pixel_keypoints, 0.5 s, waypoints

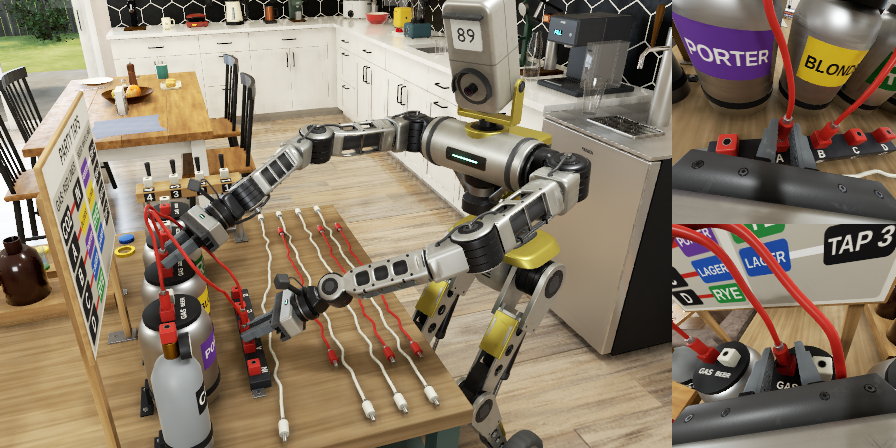R -339 68 1075, -73 62 -28, -58 -35 73, 30. L -182 225 1130, -87 44 20, -2 -45 90, 17. Base. Camera 1535, -2 -89 -45

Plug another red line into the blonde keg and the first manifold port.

R378492500335555500326540500 L464612483413638475411647488 B500500500
